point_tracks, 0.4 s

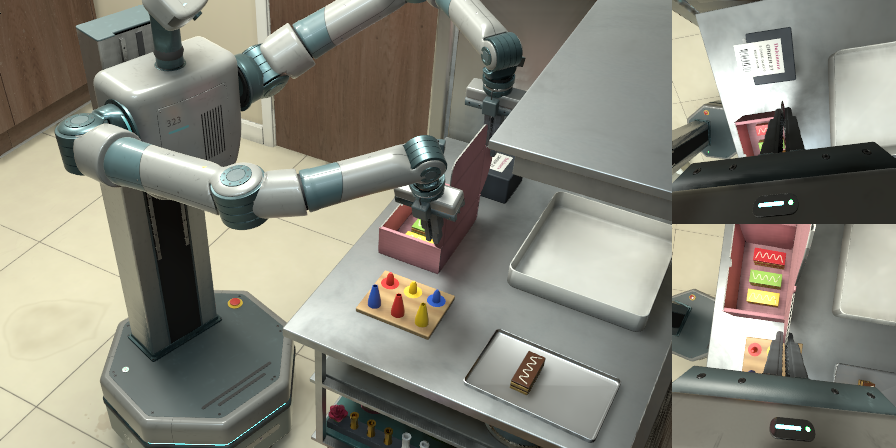R 204 23 1668, 17 54 82, 87 31 -39, 6. L 360 -174 1857, 5 73 69, 87 31 -39, 5. Base. Camera 2040, 0 -78 -62
0: (428.7, 201.5, 1.569)
1: (427.4, 232.1, 1.673)
2: (438.6, 236.0, 1.663)
10: (494.6, 105.3, 1.775)
11: (495.1, 149.5, 1.852)
12: (484.8, 146.5, 1.862)
base: (0.000, 0.000, 0.000)

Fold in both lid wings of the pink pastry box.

0: (425.0, 200.4, 1.572)
1: (426.1, 231.6, 1.674)
2: (435.5, 235.5, 1.665)
10: (493.3, 105.0, 1.775)
11: (493.2, 148.7, 1.854)
12: (483.9, 146.5, 1.861)
